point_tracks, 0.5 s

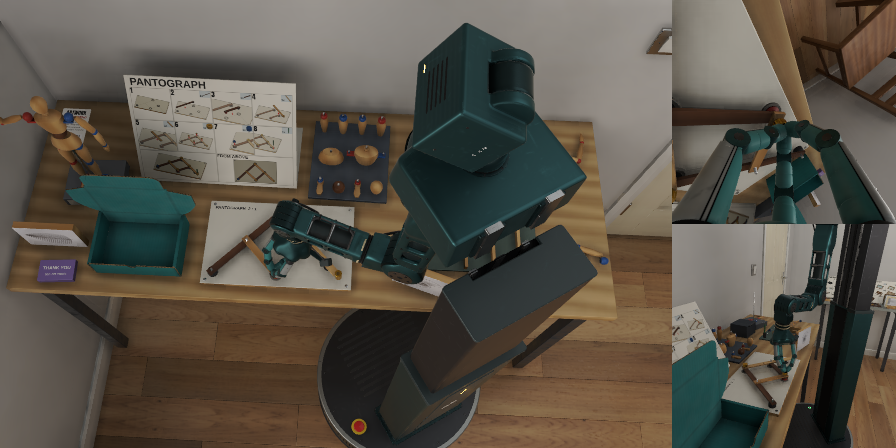R -148 107 1555, -43 58 69, -74 22 -64, 0, tips 0 -5 150, 7 4 153, -7 4 153. Base. Camera 2328, 0 -40 -92
0: (293.1, 239.3, 1.471)
1: (277.7, 265.8, 1.561)
2: (271.2, 268.0, 1.548)
3: (0.000, -0.005, 0.150)
4: (0.007, 0.004, 0.153)
5: (-0.007, 0.004, 0.153)
base: (0.000, 0.000, 0.000)

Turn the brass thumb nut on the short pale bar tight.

0: (291.0, 267.3, 1.450)
1: (277.0, 271.3, 1.562)
2: (271.0, 266.1, 1.557)
3: (0.000, 0.001, 0.148)
4: (-0.006, -0.004, 0.145)
5: (0.005, -0.003, 0.146)
